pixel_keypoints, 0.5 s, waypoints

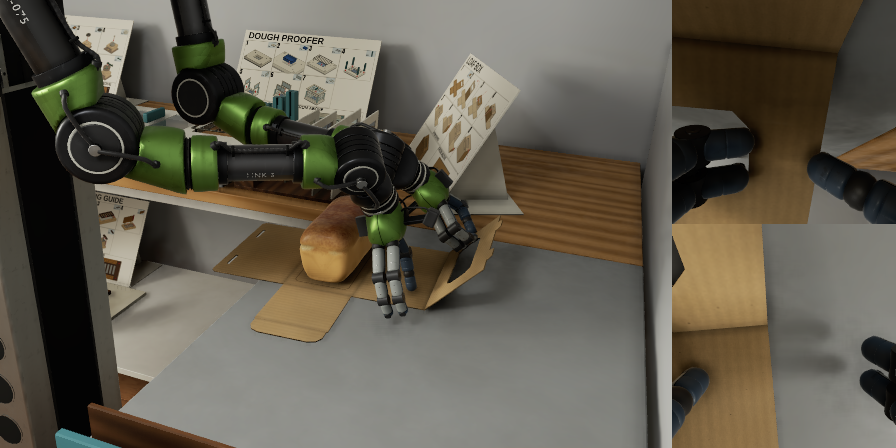R 104 109 1071, 23 96 17, -32 24 -92, 96, tips 0 -57 146, 12 56 146, -12 56 147. L 244 26 1222, 68 73 6, 32 -37 87, 30, tips 0 22 129, 12 -25 131, -12 -27 131. Base. Camera 548, 2 -92 -40

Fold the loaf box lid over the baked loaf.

R548497504573590505555626499t500493499i500500500m500500500 L590447499637512501632530497t500503500i500496500m500498500 B500500500
